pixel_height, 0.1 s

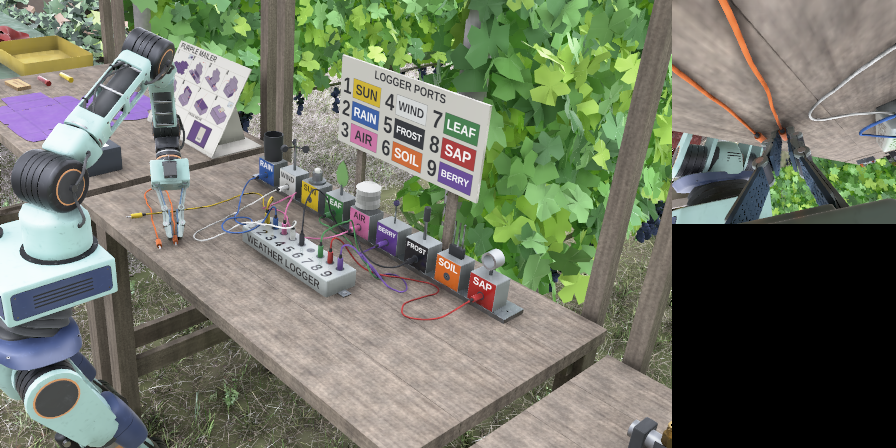R -357 894 1678, 17 71 -69, 97 0 24, 11. Base. Camera 922, 2 45 89, 100 -5 0

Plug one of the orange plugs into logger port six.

R177224048507504495489 B500500500
